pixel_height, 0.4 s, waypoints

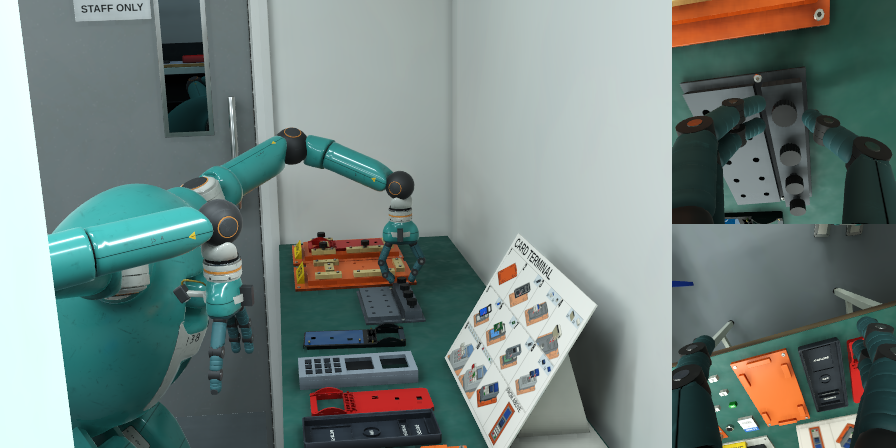R -190 549 1246, 0 100 1, 17 -1 99, 126, tips 0 -75 146, 12 74 147, -12 74 147. L 142 669 2024, 0 100 -1, 99 0 -10, 33, tips 0 26 146, 12 -25 147, -12 -25 147. Base. Camera 720, -1 25 97, 100 4 0

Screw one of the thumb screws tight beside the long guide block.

R229362172499500500500 L400277046501500500494t500494500i500506500m500505500 B500500500
